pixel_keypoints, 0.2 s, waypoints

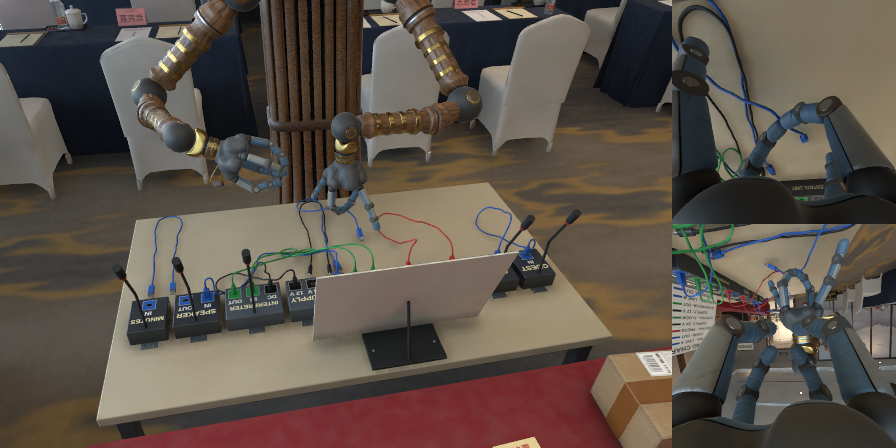R -158 -144 1436, 90 30 31, 28 -95 11, 37, tips 0 -28 179, 29 0 179, 0 29 179, -29 0 179. L 26 -40 1586, 0 81 59, 66 -44 61, 0, tips 0 7 162, 124 0 173, 0 -7 162, -124 0 173. Base. Camera 965, 0 -80 -60

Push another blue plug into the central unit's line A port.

R402400500440438500447405500t500499499i500500500m500500500r501500500 L514398513515445512511449513t500489491i494500503m500518485r508500504 B500500500
